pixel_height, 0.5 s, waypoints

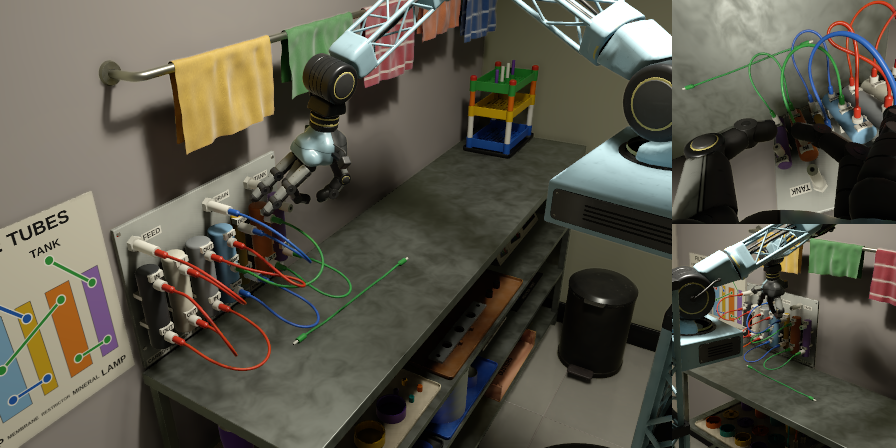R -73 575 1211, -18 98 7, -86 -12 -50, 16, tips 0 -21 158, 30 125 157, 0 19 160, -30 125 157. Base. Camera 867, -2 46 89, 100 4 0

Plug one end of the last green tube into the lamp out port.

R365219185491570494499t500500500i500500501m500500500r500500500 B500500500
